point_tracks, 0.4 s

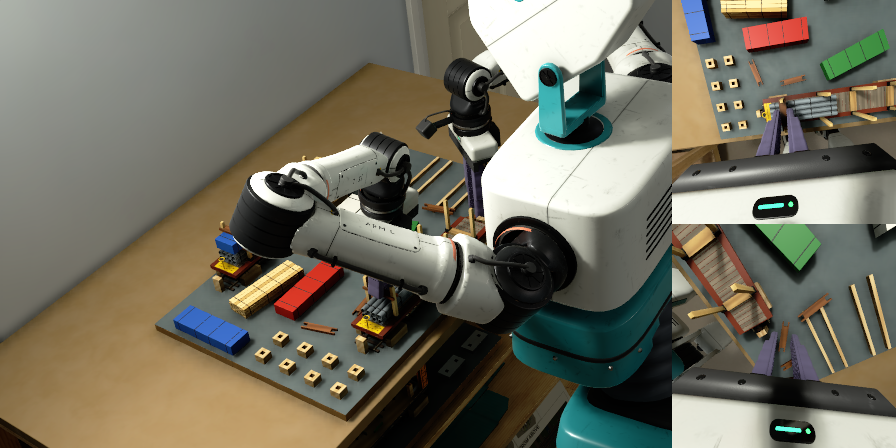R 256 -33 1965, 15 80 59, -24 -55 80, 25. L 70 97 1725, 1 74 68, 61 -54 58, 12. Base. Camera 1203, -15 -80 -58
0: (472.6, 148.8, 1.895)
1: (482.1, 211.5, 1.947)
2: (473.5, 198.2, 1.983)
10: (380.4, 228.5, 1.644)
11: (385.2, 278.7, 1.734)
12: (373.2, 290.3, 1.716)
base: (0.000, 0.000, 0.000)

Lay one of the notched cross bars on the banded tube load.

0: (473.1, 153.9, 1.901)
1: (482.6, 216.2, 1.954)
2: (474.0, 202.9, 1.989)
10: (381.8, 236.5, 1.653)
11: (384.2, 288.0, 1.740)
12: (376.8, 295.3, 1.728)
